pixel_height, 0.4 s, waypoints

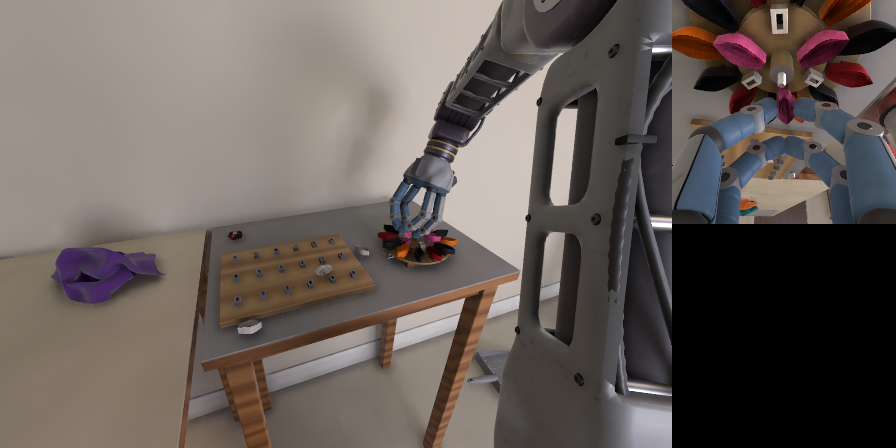R 146 273 499, -36 90 -25, 56 0 -83, 11, tips 19 -11 147, 18 15 146, -18 5 143, -18 -5 143. Base. Head -19 28. Camera 344, 0 47 88, 100 0 0

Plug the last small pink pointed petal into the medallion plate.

R403228066501505500489t500519491i500473487m500483491r500517491 B500500500
